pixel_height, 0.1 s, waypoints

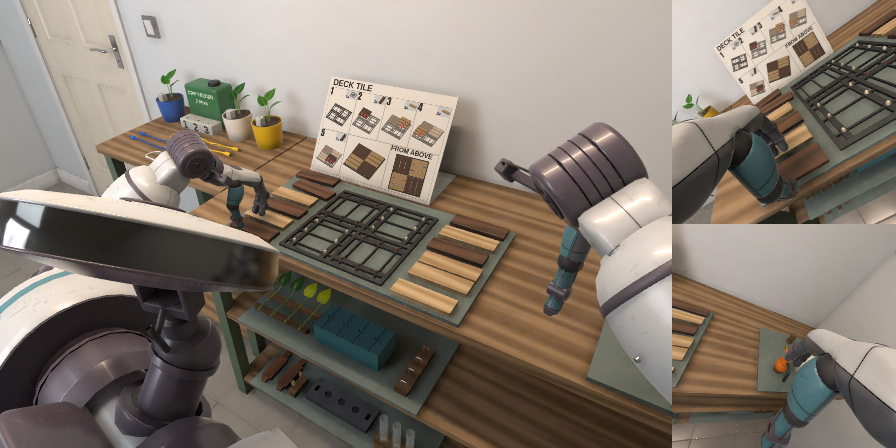R 327 476 504, 0 100 0, 86 0 51, 119, tips 21 -14 152, 30 130 154, 6 130 155. L -264 685 1033, 0 100 0, -57 0 -82, 50, tips 21 -23 153, 30 -93 155, 6 -93 154. Base. Camera 753, -3 57 82, 100 6 0

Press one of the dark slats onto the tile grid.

R588282277500499500500t500500500i500500500m500500500 L250215064500500500501t500500500i500501500m500500500 B500500500
